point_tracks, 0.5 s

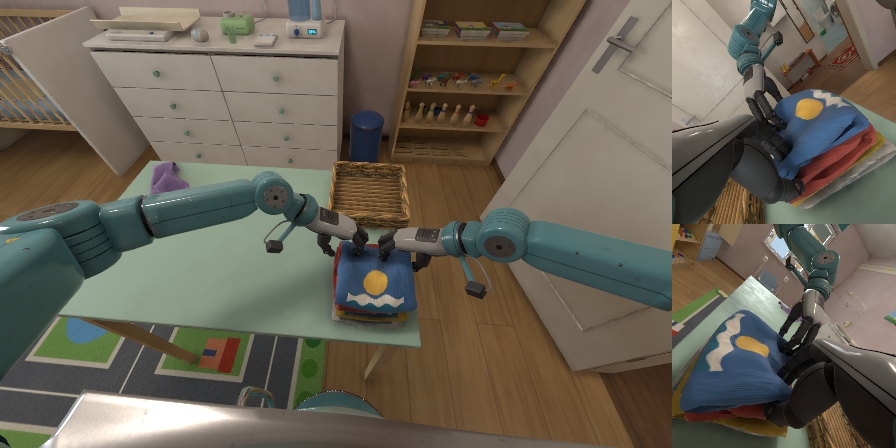R 136 85 573, -15 54 83, -88 -46 14, 40, tips 15 19 124, 21 74 125, 4 75 126. L 18 63 590, 15 61 78, -99 10 11, 40, tips 15 -20 124, 21 -74 125, 4 -74 125. Base. Camera 1381, 0 -61 -79
0: (418.8, 233.7, 0.474)
1: (408.5, 267.4, 0.569)
2: (383.9, 254.5, 0.577)
3: (0.015, 0.019, 0.124)
4: (0.021, 0.074, 0.125)
5: (0.004, 0.075, 0.126)
10: (334.7, 217.8, 0.497)
11: (329.9, 251.5, 0.594)
12: (355.6, 249.2, 0.587)
13: (0.015, -0.020, 0.124)
14: (0.021, -0.074, 0.125)
15: (0.004, -0.074, 0.125)
base: (0.000, 0.000, 0.000)

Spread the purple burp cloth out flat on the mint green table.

0: (425.3, 233.5, 0.469)
1: (413.7, 267.5, 0.564)
2: (388.9, 254.5, 0.573)
5: (0.004, 0.075, 0.125)
10: (329.8, 215.5, 0.496)
11: (325.8, 249.6, 0.593)
12: (351.5, 247.3, 0.586)
